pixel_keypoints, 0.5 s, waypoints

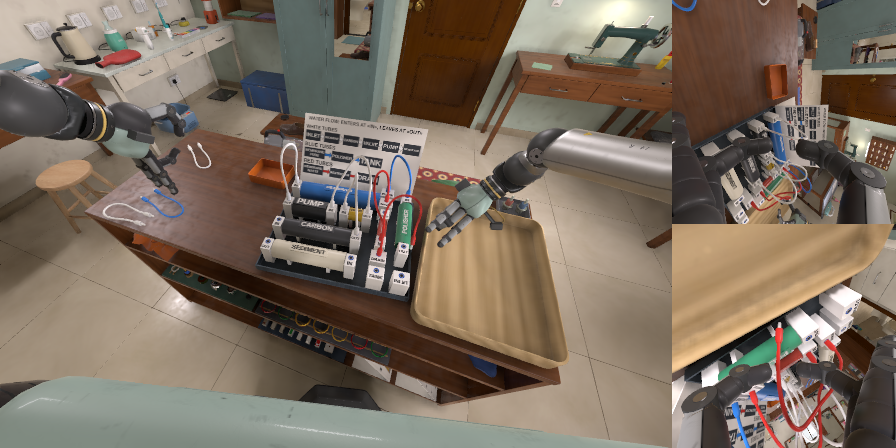R 274 2 684, -64 55 54, -42 33 -84, 24, tips 0 -22 129, 23 101 131, 0 20 130, -23 103 129. L -340 -177 542, 26 -11 96, 35 -92 -20, 23, tips 0 21 129, 23 -102 129, 0 -20 131, -23 -103 129. Base. Head 6 50. Camera 1476, 0 -63 -77

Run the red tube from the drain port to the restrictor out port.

R612465584579505548578509558t500500500i500502498m500500500r500500500 L285356502347361501343394503t500500499i500499500m500500499r500500500 B500500500
